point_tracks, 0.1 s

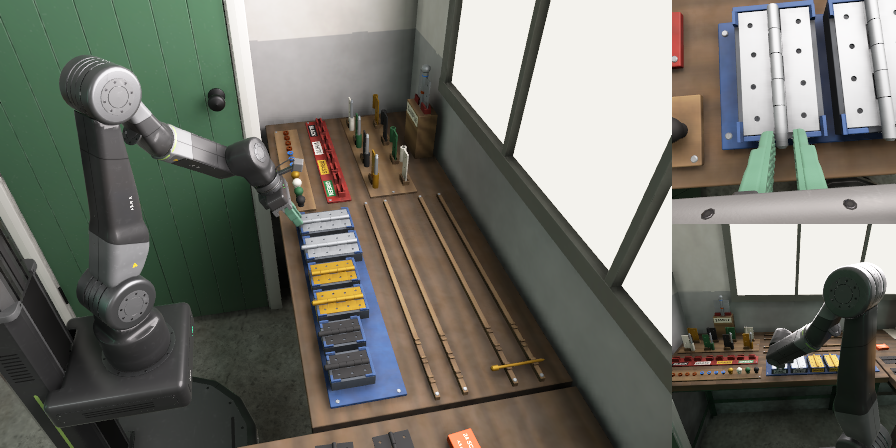R -100 -15 1314, 45 63 63, 18 63 -76, 15. Base. Camera 881, -2 -77 -64
0: (271.1, 185.7, 1.238)
1: (295.1, 213.0, 1.327)
2: (296.8, 221.6, 1.300)
base: (0.000, 0.000, 0.000)

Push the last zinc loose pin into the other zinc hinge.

0: (279.2, 186.5, 1.204)
1: (303.3, 214.5, 1.293)
2: (305.2, 223.2, 1.267)
